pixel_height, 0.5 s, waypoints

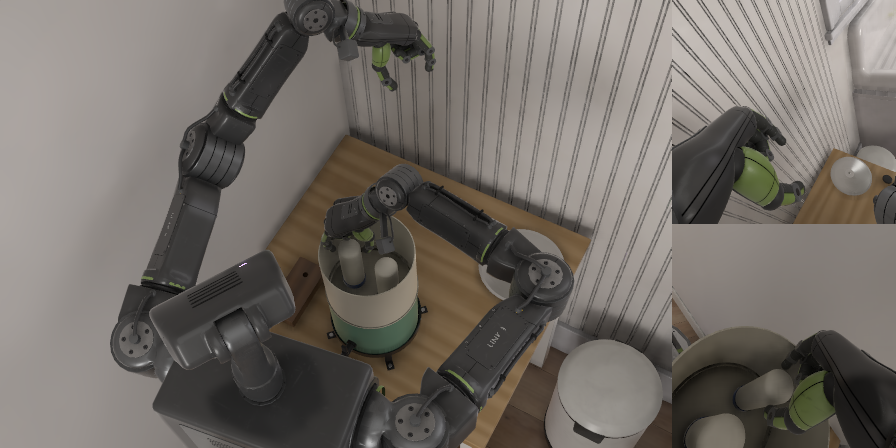R -126 1457 799, 0 100 0, -100 0 10, 33, tips 15 14 124, 15 80 126, 6 44 74, -10 40 66, -21 39 60. L 7 1121 934, 23 96 -14, -91 17 -38, 33, tips 15 -14 124, 15 -80 126, 6 -43 74, -10 -40 66, -21 -39 60. Base. Camera 1771, -9 86 50, 99 10 0

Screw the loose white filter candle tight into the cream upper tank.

R348247310499433501501t500500500i500500500m500500500r500500500l500500500 L408073649500500500499t500500500i500500500m500500499r500500499l500500500 B500500500
